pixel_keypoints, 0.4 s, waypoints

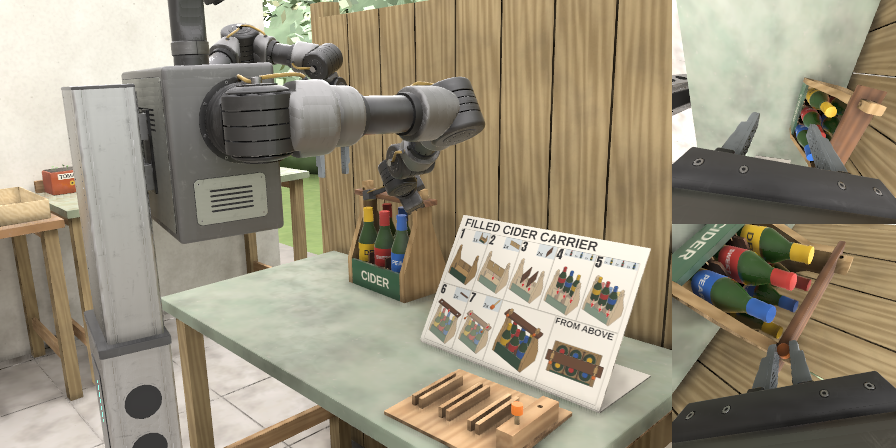R 192 -62 1589, 26 22 94, -42 -85 32, 16. L -6 -141 1657, 4 97 24, 80 -18 57, 66. Camera 592, -5 -97 -23

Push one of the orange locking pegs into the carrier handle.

R566443500576467502572458499 L496352500510417500484423500
